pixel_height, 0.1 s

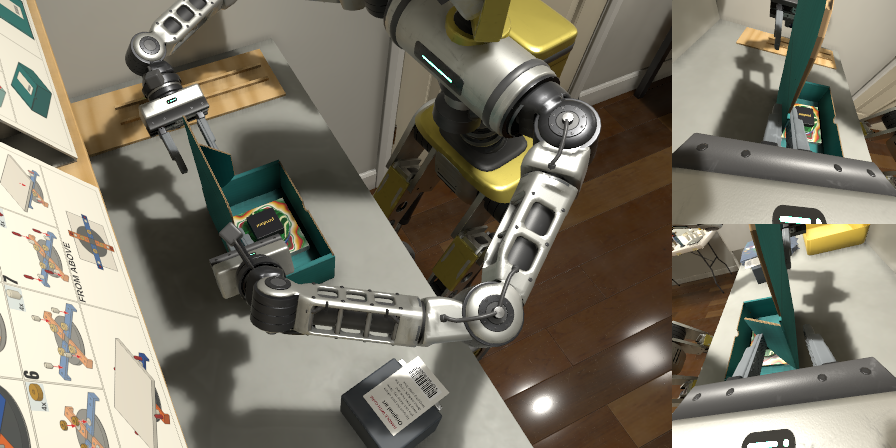R -228 851 713, 46 48 -75, -85 0 -53, 53. L -148 847 545, -38 47 80, 91 0 43, 8. Base. Camera 1037, 1 83 56, 100 -2 0

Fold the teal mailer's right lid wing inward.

R199164187500500500489 L235237189500500500492 B500500500
